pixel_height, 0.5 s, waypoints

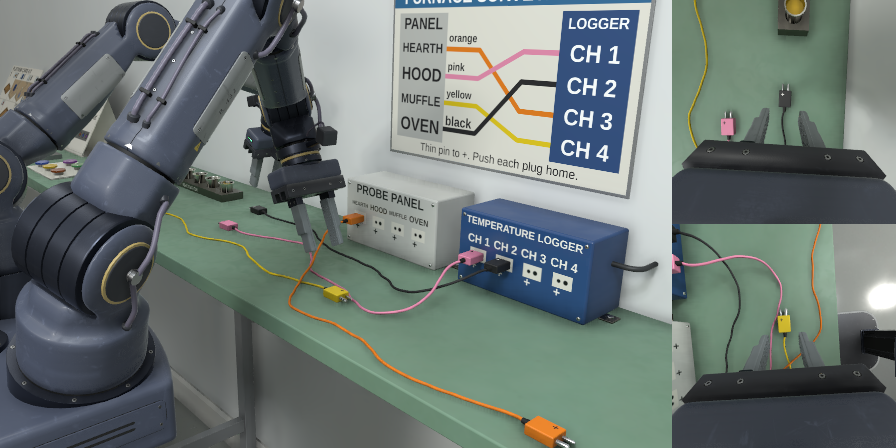R -20 321 971, 26 91 -32, -76 0 -65, 42. L -154 321 1398, -24 91 32, 80 0 60, 42. Base. Camera 406, 0 29 96, 100 0 0

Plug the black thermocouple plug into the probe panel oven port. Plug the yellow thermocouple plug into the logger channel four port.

R332285019501503500500 L258204020501497500500 B500500500
